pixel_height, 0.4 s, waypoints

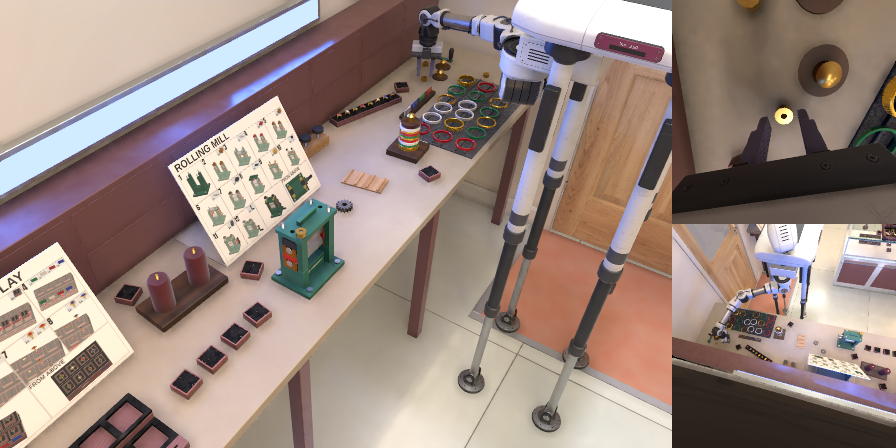R 344 1075 2106, 1 100 0, 98 -1 -17, 36. Base. Camera 1110, 0 66 75, 100 0 0

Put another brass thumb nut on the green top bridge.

R423076018500501500464 B500500500
